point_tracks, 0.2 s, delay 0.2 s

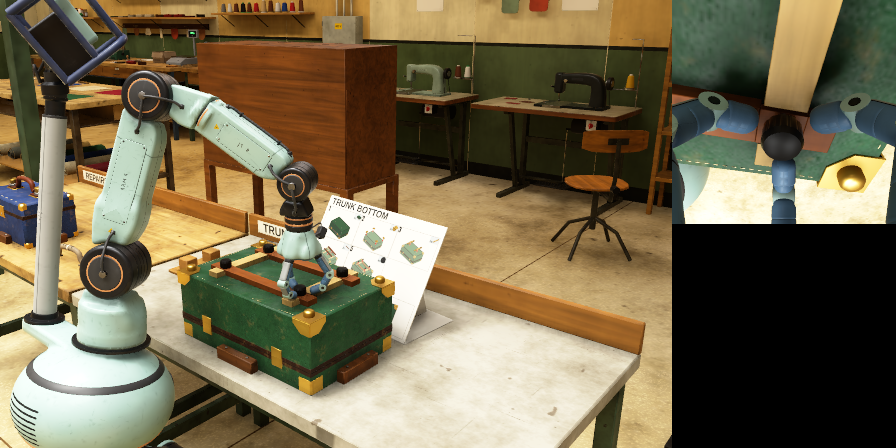R -77 151 1451, 1 95 30, 49 26 -83, 39, tips 0 -28 133, 24 14 132, -24 14 133. Base. Camera 774, -1 -95 -31
0: (298.3, 240.4, 1.415)
1: (293.6, 287.9, 1.476)
2: (305.7, 297.4, 1.426)
3: (0.000, -0.028, 0.133)
4: (0.024, 0.014, 0.132)
5: (-0.024, 0.014, 0.133)
base: (0.000, 0.000, 0.000)

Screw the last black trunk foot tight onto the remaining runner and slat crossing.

0: (298.2, 240.6, 1.414)
1: (286.5, 291.4, 1.457)
2: (312.8, 293.7, 1.445)
3: (0.000, -0.027, 0.133)
5: (-0.024, 0.013, 0.133)
